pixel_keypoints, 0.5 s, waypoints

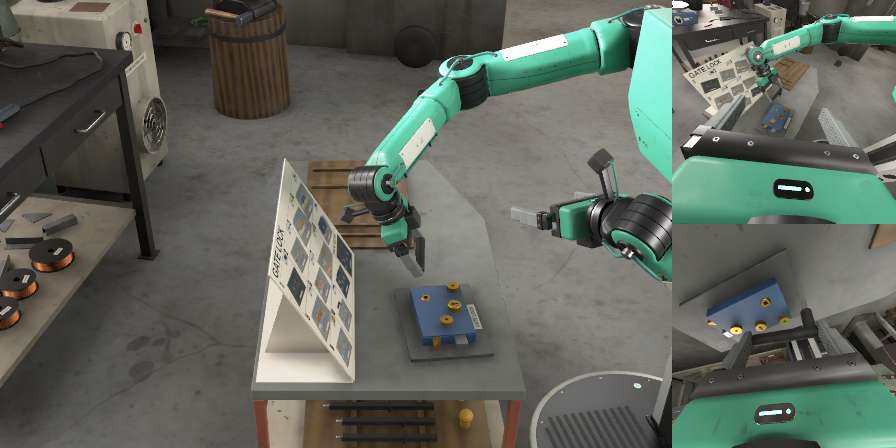R 169 61 1721, 48 67 57, 8 -68 73, 93. L 336 -28 1296, -39 -16 91, 91 -20 36, 110. Base. Camera 1152, -1 -83 -56

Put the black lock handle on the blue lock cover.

R560525486592608480583563482 L763489500745460500677485500 B500500500
